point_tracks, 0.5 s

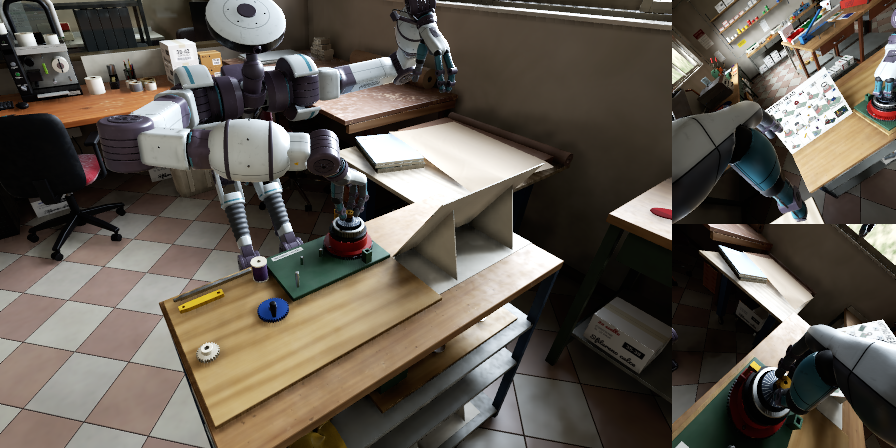R 36 -36 1117, 0 84 55, 71 -38 59, 18, tips 21 36 153, 34 73 155, 9 75 155. L 306 -465 1265, 0 83 56, -49 -49 72, 119, tips 21 14 152, 30 -130 154, 6 -130 154. Base. Camera 746, 0 -83 -56
0: (348.3, 172.7, 1.052)
1: (343.0, 212.8, 1.106)
2: (352.1, 208.0, 1.129)
3: (0.021, 0.036, 0.153)
4: (0.034, 0.073, 0.155)
5: (0.009, 0.075, 0.155)
10: (433.9, 40.7, 1.198)
11: (414.9, 76.3, 1.315)
12: (443.2, 85.7, 1.215)
13: (0.021, 0.014, 0.152)
14: (0.030, -0.130, 0.154)
15: (0.006, -0.130, 0.154)
base: (0.000, 0.000, 0.000)

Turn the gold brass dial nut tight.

0: (347.3, 172.5, 1.050)
1: (343.2, 210.4, 1.115)
2: (351.2, 209.8, 1.117)
3: (0.022, 0.042, 0.152)
4: (0.033, 0.068, 0.153)
5: (0.009, 0.068, 0.152)
10: (433.7, 40.8, 1.198)
11: (414.9, 76.3, 1.315)
12: (443.2, 85.8, 1.215)
